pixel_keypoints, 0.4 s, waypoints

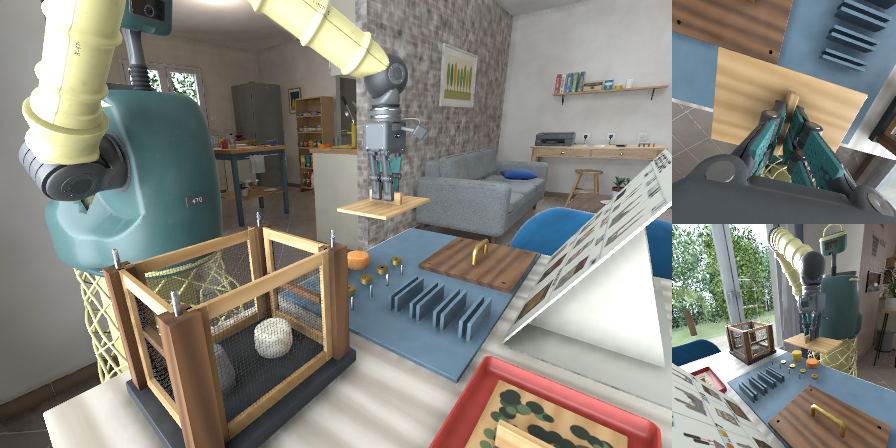R 109 -71 703, 4 96 28, -66 24 -71, 9. Base. Camera 328, -3 -96 -29

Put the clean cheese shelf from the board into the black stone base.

R513323303518427310511429315 B500500500
